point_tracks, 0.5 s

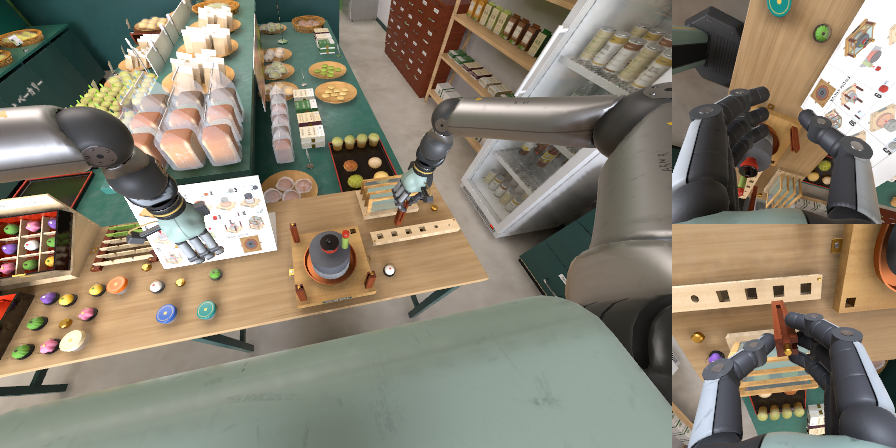R 237 -72 764, -8 56 82, -98 12 -18, 17, tips 0 -17 144, 23 10 146, 0 18 147, -23 11 145. L -321 51 559, 1 56 83, -52 -71 48, 31, tips 0 25 145, 23 -24 146, 0 -24 146, -23 -23 146. Base. Camera 802, 0 -55 -84
0: (418.0, 175.9, 0.665)
1: (409.4, 201.2, 0.767)
2: (399.3, 202.3, 0.760)
3: (0.000, -0.017, 0.144)
4: (0.023, 0.010, 0.146)
5: (0.000, 0.018, 0.147)
6: (-0.023, 0.011, 0.145)
10: (178.1, 215.4, 0.459)
11: (203.9, 236.0, 0.571)
12: (208.9, 251.5, 0.547)
13: (0.000, 0.025, 0.145)
14: (0.023, -0.024, 0.146)
15: (0.000, -0.024, 0.146)
16: (-0.023, -0.023, 0.146)
base: (0.000, 0.000, 0.000)

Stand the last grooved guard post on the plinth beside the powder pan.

0: (378.7, 179.0, 0.666)
1: (373.3, 204.1, 0.766)
2: (367.1, 204.9, 0.762)
3: (0.000, -0.013, 0.143)
4: (0.023, 0.011, 0.146)
5: (0.000, 0.011, 0.145)
10: (177.7, 215.6, 0.458)
11: (203.6, 236.1, 0.570)
12: (208.6, 251.7, 0.546)
16: (-0.023, -0.023, 0.147)
